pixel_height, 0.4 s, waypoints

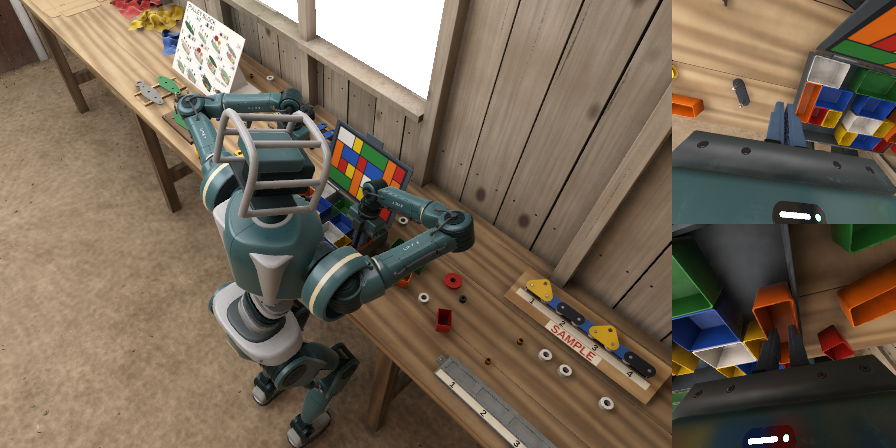R 79 1217 930, -21 96 -20, 68 -1 -73, 13. L -126 1096 1211, 0 100 0, 68 0 -74, 3. Base. Camera 1274, 1 77 64, 100 -1 0

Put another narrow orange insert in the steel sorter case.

R357245045500500500503 L294153178500500500504 B500500500
